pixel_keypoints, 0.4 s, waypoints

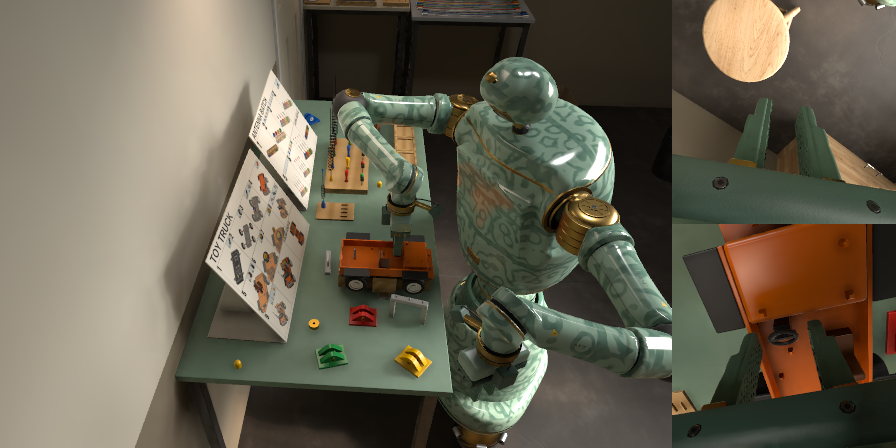R 157 51 1307, 1 74 68, -6 67 -74, 40. L 261 298 916, 0 75 66, 92 -25 29, 22. Base. Camera 1017, 0 -75 -66

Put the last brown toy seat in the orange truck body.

R564471496 L658682494 B500500500
